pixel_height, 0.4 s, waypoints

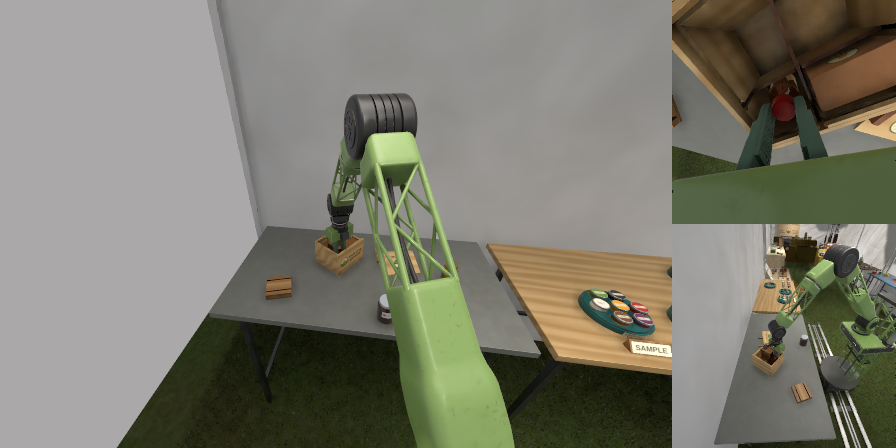R 15 686 830, 0 100 -1, 82 1 57, 26. Base. Camera 775, 0 54 84, 100 0 0

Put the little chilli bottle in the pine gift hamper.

R338252090500500500510 B500500500
